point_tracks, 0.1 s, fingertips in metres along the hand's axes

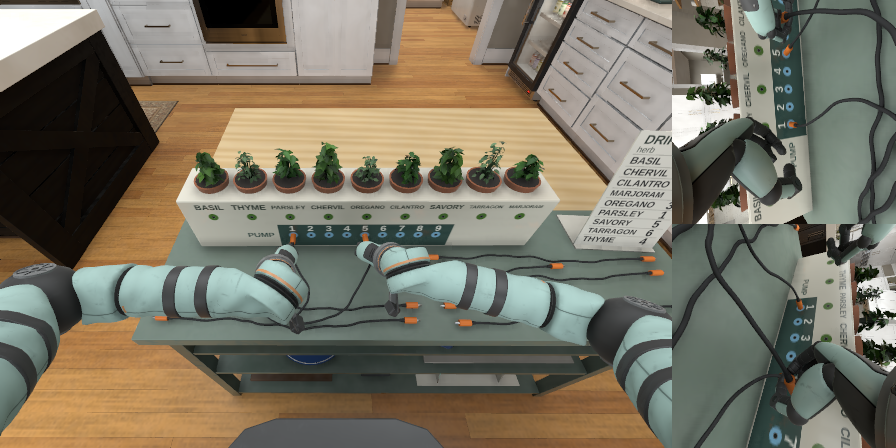R 92 74 676, 35 15 93, -83 -42 38, 0, tips 15 32 90, 16 40 90, 6 38 52. L -133 87 604, -57 28 77, -45 68 -58, 8, tips 14 -25 90, 15 -54 91, 5 -37 62. Base. Head 0 45. Camera 1411, 0 -65 -76
0: (361.4, 251.9, 0.565)
1: (379.0, 257.2, 0.672)
2: (371.4, 253.2, 0.680)
3 thumb: (0.015, 0.032, 0.090)
4 index: (0.016, 0.040, 0.090)
5 middle: (0.006, 0.038, 0.052)
10: (297.9, 253.7, 0.511)
11: (266.1, 270.8, 0.595)
12: (273.9, 260.4, 0.612)
13 thumb: (0.014, -0.025, 0.090)
14 index: (0.015, -0.054, 0.091)
15 middle: (0.005, -0.037, 0.062)
base: (0.000, 0.000, 0.000)
head: (0.000, 0.778)

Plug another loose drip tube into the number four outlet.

0: (367.1, 253.2, 0.566)
1: (387.8, 260.8, 0.668)
2: (380.7, 255.9, 0.677)
3 thumb: (0.018, 0.050, 0.079)
4 index: (0.020, 0.025, 0.078)
5 middle: (0.006, 0.038, 0.053)
14 index: (0.015, -0.053, 0.091)
